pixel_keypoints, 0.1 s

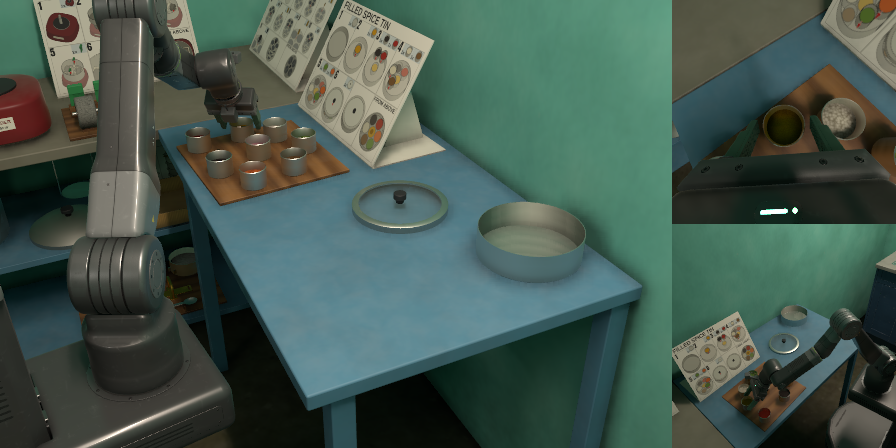R -225 -240 1745, 10 39 92, 99 3 -13, 72. Base. Camera 743, -4 -85 -52

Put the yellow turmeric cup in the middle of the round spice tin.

R393307500396347498414349502 B500500500
